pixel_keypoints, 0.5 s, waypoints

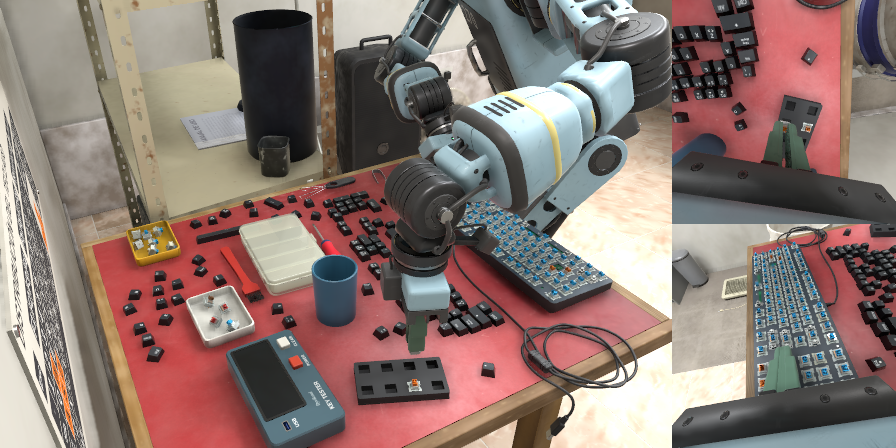R 252 -56 1117, 33 92 -23, -89 22 -40, 0. L 102 146 767, 2 84 54, 8 53 -84, 6. Base. Camera 1346, -2 -84 -54

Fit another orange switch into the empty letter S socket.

R608384508634468514625471514 L650491555638609557632595549 B500500500
